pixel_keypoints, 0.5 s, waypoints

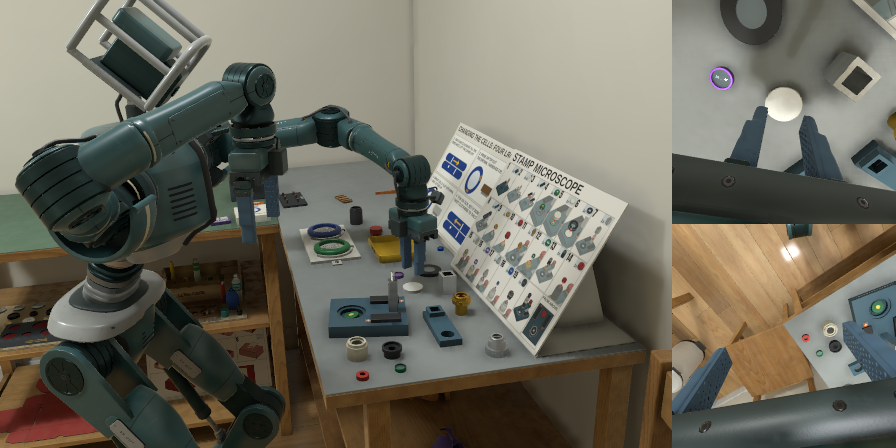R -115 -4 1009, 5 94 33, 20 -33 92, 110. L 165 89 1397, 5 94 33, 51 26 -82, 33. Base. Camera 616, -5 -94 -33

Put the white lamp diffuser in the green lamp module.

R418381500 L574507509586594501565577515
